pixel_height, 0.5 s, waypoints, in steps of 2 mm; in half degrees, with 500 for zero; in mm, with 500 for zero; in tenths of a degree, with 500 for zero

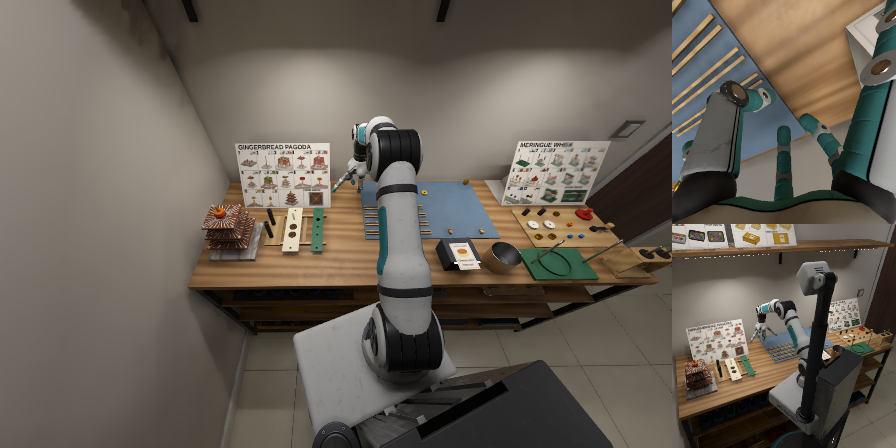R 100 692 768, 0 100 1, -7 -1 100, 40, tips 0 -28 147, 113 -37 129, 16 23 147, -16 22 147, -113 -37 129. Base. Camera 1686, 0 79 62, 100 0 0

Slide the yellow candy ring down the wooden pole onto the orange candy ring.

R372184479500519500501t500500500i500501500m500500500r500500500l500500500 B500500500
